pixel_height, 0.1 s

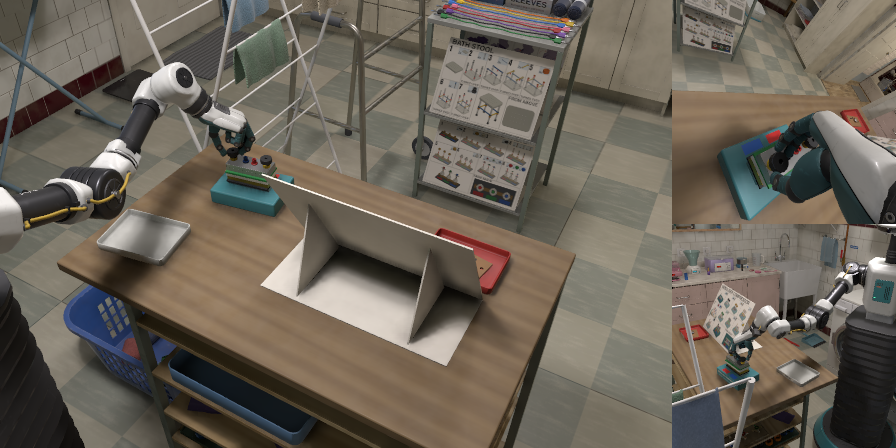R -247 863 1279, 0 100 0, 97 0 25, 26, tips 13 26 124, 24 66 125, 7 67 125, -10 42 56, -22 41 51. Base. Camera 993, 0 65 76, 100 1 0

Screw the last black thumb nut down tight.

R231147132500461500505t501498500i500504500m500503500r500499502l500499501 B500500500
